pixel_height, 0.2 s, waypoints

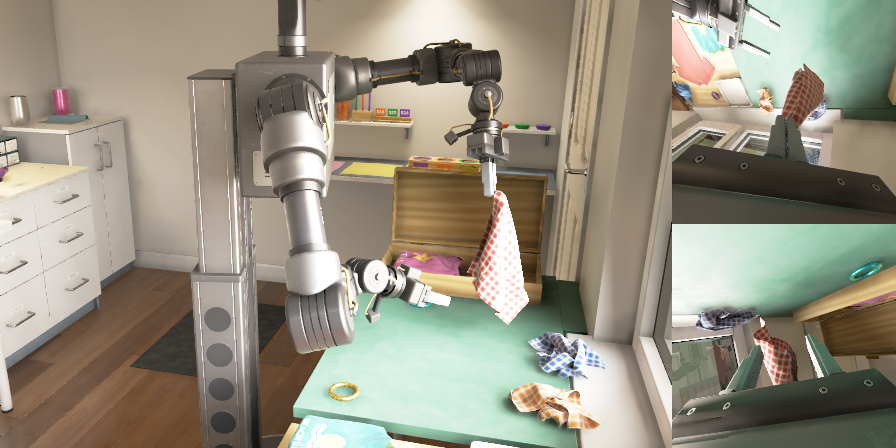R 220 605 1365, 76 42 49, -54 0 84, 60. L 345 386 1444, 2 90 -44, 64 32 70, 2. Base. Camera 742, 0 31 95, 100 -1 0

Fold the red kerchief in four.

R440282156505515490464 L489190356500500500501 B500500500
